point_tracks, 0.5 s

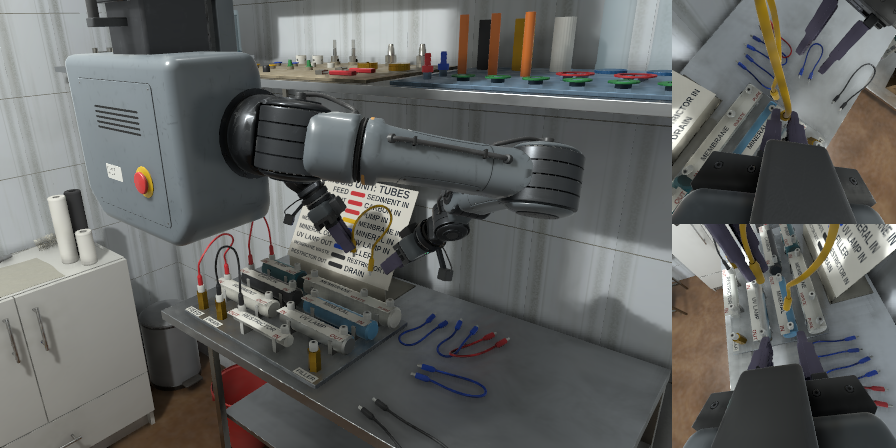R 133 92 1217, -47 48 74, 73 -27 63, 36. L 32 50 1273, 57 81 13, -28 35 -89, 12. Base. Camera 1615, -3 -94 -35
0: (423.8, 239.1, 1.128)
1: (384.6, 266.9, 1.199)
2: (400.8, 259.1, 1.235)
10: (319.7, 203.1, 1.257)
11: (346.5, 246.4, 1.258)
12: (350.0, 241.3, 1.287)
base: (0.000, 0.000, 0.000)

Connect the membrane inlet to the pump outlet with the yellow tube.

0: (416.4, 235.2, 1.141)
1: (379.6, 264.2, 1.213)
2: (397.3, 258.6, 1.246)
10: (319.7, 203.1, 1.257)
11: (347.2, 245.4, 1.264)
12: (349.4, 242.2, 1.282)
